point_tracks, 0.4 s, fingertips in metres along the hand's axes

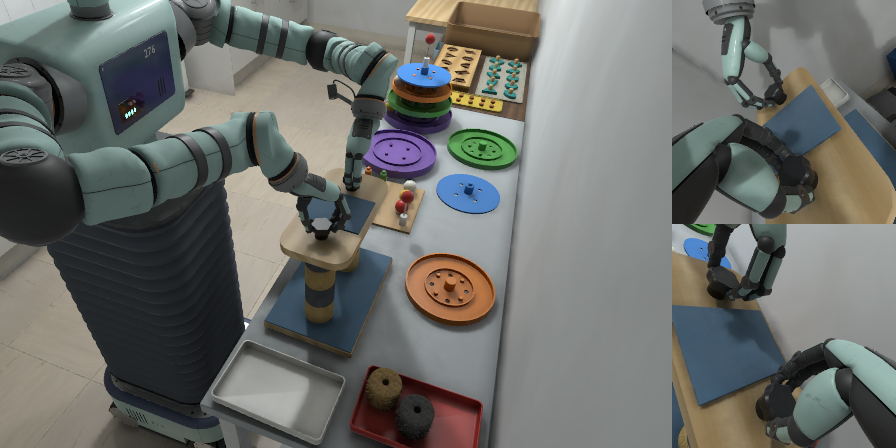R -25 -1 789, -4 74 67, 100 -3 9, 28, tips 3 19 103, 20 57 105, 4 61 106. L 34 -90 890, -4 75 66, 16 -65 75, 28, tips 16 -19 104, 18 -61 105, 3 -58 105. Base. Camera 787, 4 -74 -67
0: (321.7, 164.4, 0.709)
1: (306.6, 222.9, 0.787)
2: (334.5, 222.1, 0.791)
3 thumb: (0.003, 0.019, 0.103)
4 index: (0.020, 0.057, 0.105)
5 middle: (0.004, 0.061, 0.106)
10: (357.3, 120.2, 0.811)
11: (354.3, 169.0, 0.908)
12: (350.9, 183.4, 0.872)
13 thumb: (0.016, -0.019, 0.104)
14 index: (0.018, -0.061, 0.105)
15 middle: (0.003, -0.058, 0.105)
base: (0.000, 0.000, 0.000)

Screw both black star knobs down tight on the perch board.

0: (322.0, 165.5, 0.706)
1: (310.2, 224.1, 0.785)
2: (331.2, 223.5, 0.788)
3 thumb: (0.005, 0.019, 0.104)
4 index: (0.019, 0.057, 0.105)
5 middle: (0.004, 0.060, 0.105)
10: (356.9, 120.8, 0.810)
11: (353.5, 171.5, 0.903)
12: (350.9, 182.0, 0.876)
13 thumb: (0.015, -0.020, 0.104)
14 index: (0.018, -0.060, 0.105)
15 middle: (0.004, -0.058, 0.104)
